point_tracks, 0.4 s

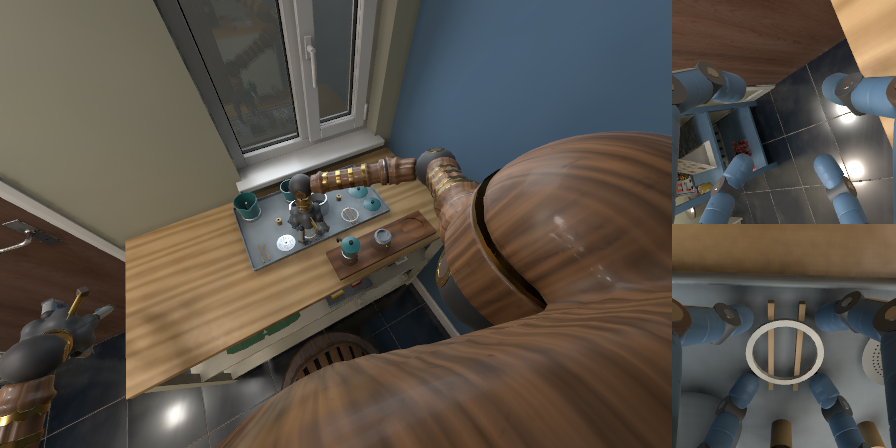R -116 30 981, 0 55 84, -96 -23 15, 75, tips 0 -47 179, 48 0 179, 0 47 179, -47 0 179. L -760 292 650, -63 12 77, 67 -41 62, 90, tips 0 55 179, 54 0 179, 0 -55 179, -54 0 179. Base. Head -29 57. Camera 858, 0 -55 -84
0: (305.4, 214.0, 0.881)
1: (318.7, 232.5, 0.974)
2: (298.2, 227.5, 0.988)
3: (0.000, -0.047, 0.179)
4: (0.048, 0.000, 0.179)
5: (0.000, 0.047, 0.179)
6: (-0.047, 0.000, 0.179)
10: (60.4, 334.5, 0.558)
11: (98.0, 311.2, 0.683)
12: (45.2, 337.4, 0.616)
13: (0.000, 0.055, 0.179)
14: (0.054, 0.000, 0.179)
15: (0.000, -0.055, 0.179)
16: (-0.054, 0.000, 0.179)
base: (0.000, 0.000, 0.000)
head: (-0.500, 0.986)

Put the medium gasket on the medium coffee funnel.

0: (305.5, 214.1, 0.882)
1: (317.5, 232.3, 0.976)
2: (299.5, 227.9, 0.988)
3: (0.000, -0.042, 0.179)
4: (0.041, 0.000, 0.179)
5: (0.000, 0.042, 0.179)
6: (-0.041, 0.000, 0.179)
10: (60.4, 334.4, 0.558)
11: (98.1, 311.2, 0.683)
12: (45.1, 337.4, 0.616)
14: (0.054, 0.000, 0.178)
15: (0.000, -0.054, 0.179)
16: (-0.054, 0.000, 0.178)
